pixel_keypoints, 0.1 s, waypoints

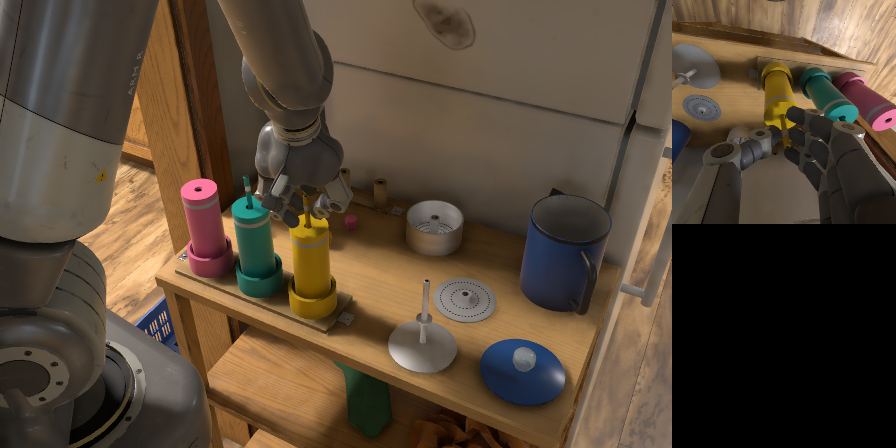R -41 -30 1012, 4 51 86, -91 -33 24, 9, tips 0 -16 176, 30 12 177, 0 16 178, -30 12 178. Base. Camera 823, -3 -78 -62

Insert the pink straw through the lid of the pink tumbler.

R464395502485475500458461503t500493499i500510500m500506499r500510500 B501500500
